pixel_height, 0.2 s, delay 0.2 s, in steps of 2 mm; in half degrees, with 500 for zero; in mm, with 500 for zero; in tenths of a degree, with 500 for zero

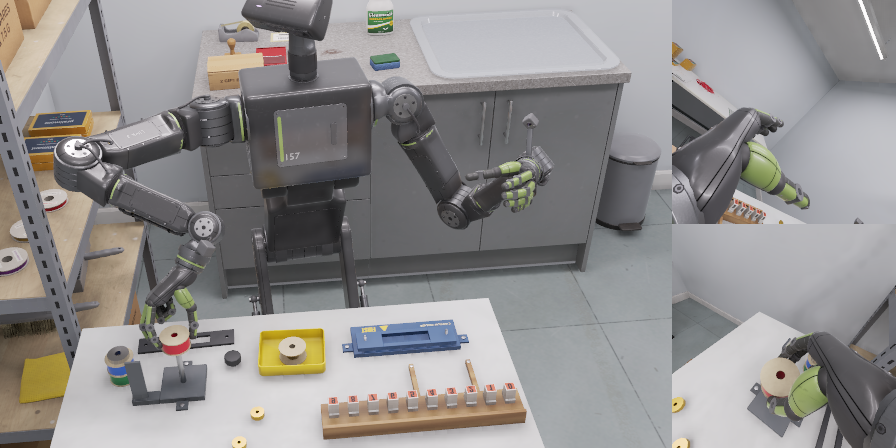R -343 1036 1093, 15 87 -46, -94 -1 -33, 51, tips 15 13 124, 24 79 125, 6 79 125, -10 43 56, -22 42 51. L 275 796 1252, -90 -9 -42, -43 29 85, 96, tips 15 12 123, 21 -106 124, 4 -106 125, -13 -107 122, -28 -104 102. Base. Camera 2023, -2 58 82, 100 3 0

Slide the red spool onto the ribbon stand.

R175340488501500500485t501517498i498491499m500491498r500499500l501499501 L488182614500500500500 B500500500
